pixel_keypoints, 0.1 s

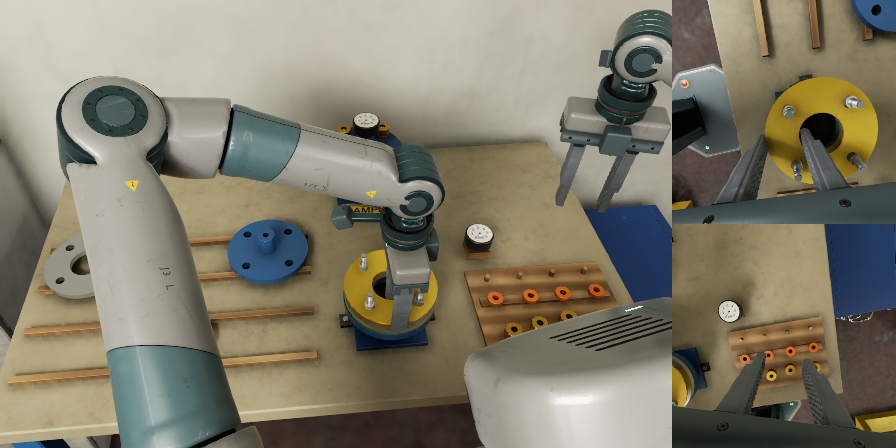R 381 -39 894, 1 69 73, 97 16 -16, 51. L 93 128 886, 1 69 72, -9 -72 69, 47. Camera 1688, -1 -69 -73

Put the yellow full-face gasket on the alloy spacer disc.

R769369500720456500767466500 L564556511556607506562652515
